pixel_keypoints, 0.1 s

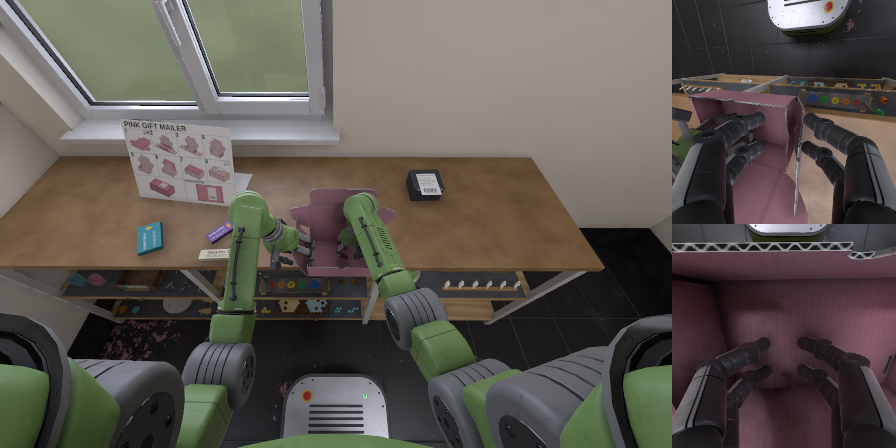R 57 97 897, -4 55 83, -100 -3 -4, 29, tips 18 -22 146, 18 23 146, -18 23 146, -18 -23 147. L -108 92 758, 32 48 82, -95 15 28, 42, tips 18 29 147, 18 -29 147, -18 -29 147, -18 29 146. Base. Head 0 54. Camera 1605, 0 -58 -81

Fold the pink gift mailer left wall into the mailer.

R520517508524543508507543507t499494503i500500500m500500499r500500500 L461517497469546496486543500t500500499i500500500m500500500r500498500
